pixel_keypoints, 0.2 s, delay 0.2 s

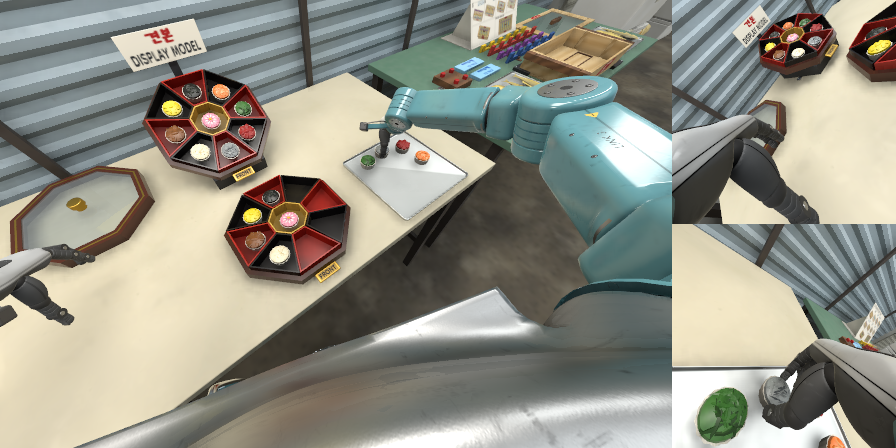R 149 -243 749, 0 54 84, 12 -84 53, 26, tips 15 18 124, 15 74 125, 7 44 70. L -482 116 433, 0 54 84, 27 81 -52, 96, tips 15 12 123, 21 -105 124, 4 -105 125. Base. Head -19 57. Camera 529, 0 -54 -84

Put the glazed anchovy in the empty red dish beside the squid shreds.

R553325480546385488546376478t500510499i501490499m500500496 L162552500t500500500i500500500m500500500 E501500
